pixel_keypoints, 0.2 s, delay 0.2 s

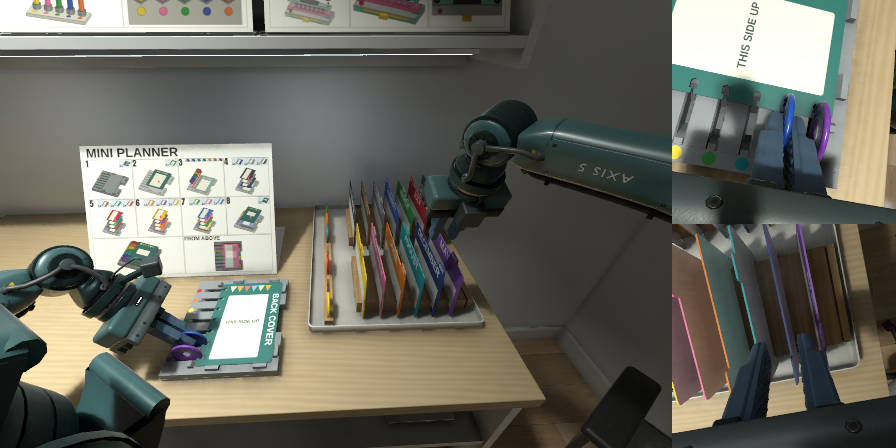R 190 14 508, -1 58 82, 100 -3 3, 23. L -257 198 498, 60 64 49, 4 58 -81, 4. Base. Head 28 35. Camera 489, 0 -82 -58

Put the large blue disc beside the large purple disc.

R632440498 L285613492349673497353658489 B500500500 E499500
